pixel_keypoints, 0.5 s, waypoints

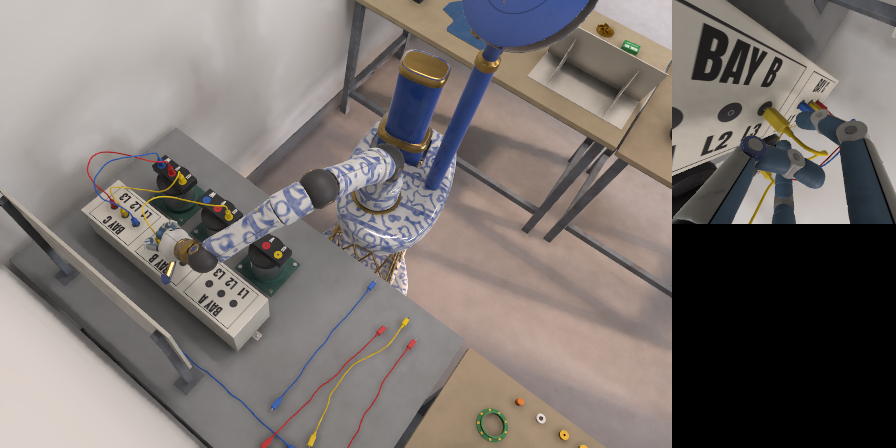R -490 41 1430, -67 -16 73, -41 -73 -55, 33, tips 0 28 102, 20 11 146, -20 11 146. Base. Camera 1488, 8 -48 -87

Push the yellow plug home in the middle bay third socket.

R343533500327525494322516506t500500500i476486486m524487486 B500501500
